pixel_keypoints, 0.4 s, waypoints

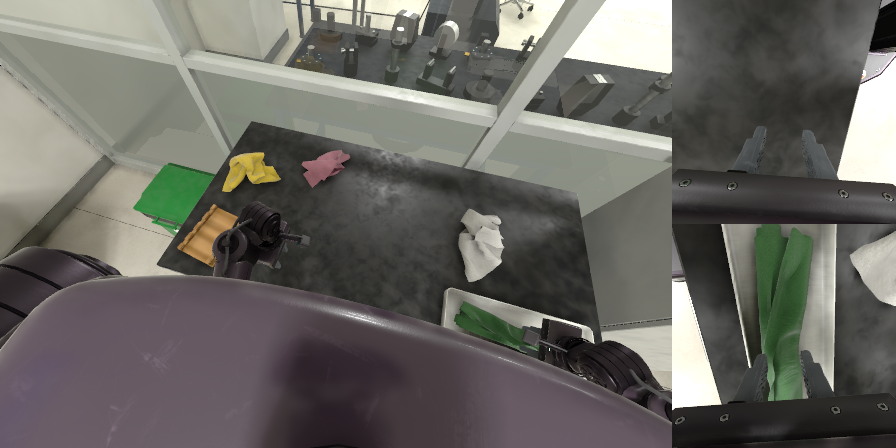R 470 283 620, 7 22 97, 29 -94 19, 36. L -157 92 712, 0 47 88, -29 85 -45, 39. Base. Head 15 62. Camera 1558, 0 -47 -88

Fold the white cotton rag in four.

R735662475692679464693638481 L434521499439562499447533499 B500500500
